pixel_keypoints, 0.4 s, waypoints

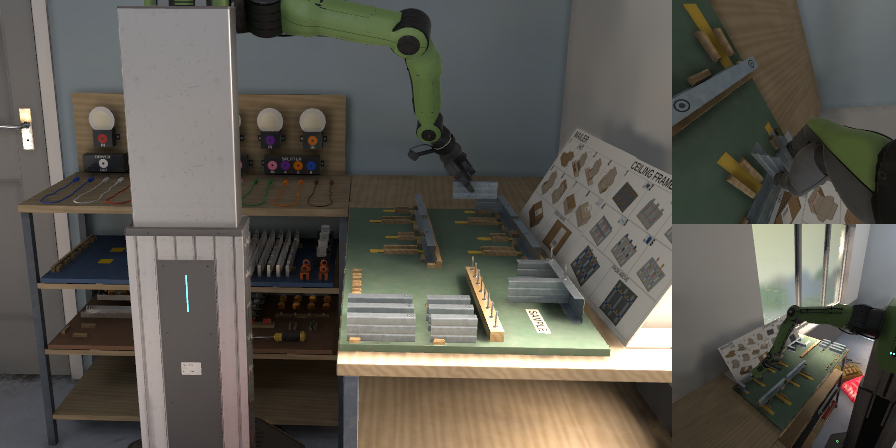R 367 -99 2017, 59 81 -4, 20 -9 98, 0, tips 16 39 124, 23 50 126, 7 51 125, -10 43 56. Base. Camera 579, 0 -96 -28

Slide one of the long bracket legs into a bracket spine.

R611398493637451492637450492t504521491i498490496m499493496r500500500
